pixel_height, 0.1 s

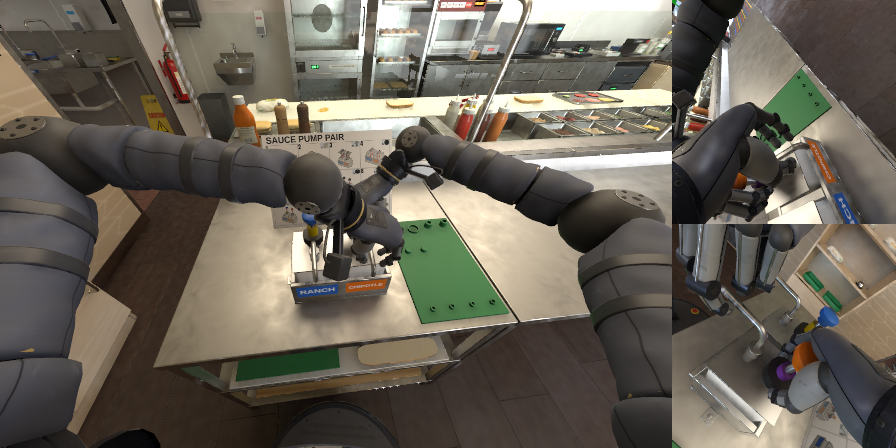R 61 399 382, -4 100 -6, -93 -6 -37, 41, tips 15 19 124, 24 75 125, 6 75 125, -10 43 56, -22 41 51. L 73 355 261, -2 98 17, -99 0 -11, 22, tips 13 -28 124, 24 -65 125, 0 -66 125, -10 -42 58, -22 -41 52. Base. Camera 561, 0 71 71, 100 0 0

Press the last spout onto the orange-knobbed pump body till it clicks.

R360228162500500500485t505537488i498481495m500483495r500499500l501499501 L373256212500500500519t501509501i499490500m504491501r500501505l501502504 B500500500
